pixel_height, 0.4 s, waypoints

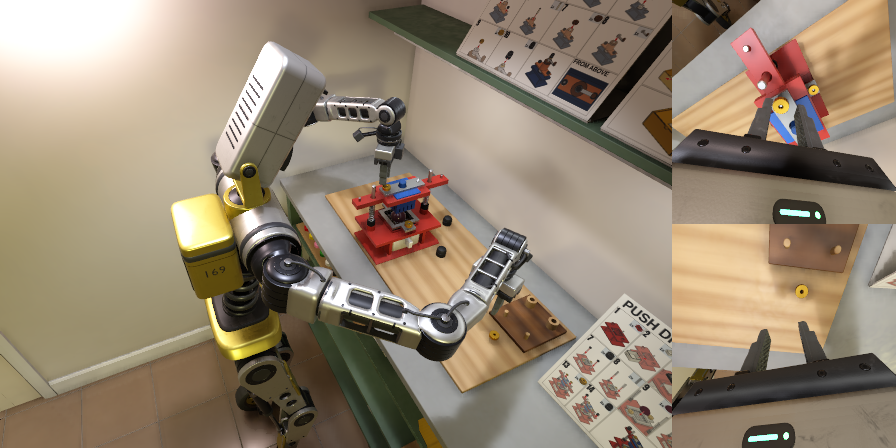R 381 845 651, 0 100 0, 69 0 -73, 40. L 145 708 1010, 0 100 0, 32 0 95, 32. Base. Camera 987, 0 66 75, 100 0 0

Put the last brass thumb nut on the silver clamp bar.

R498323076500536500500 L370172271500447501500
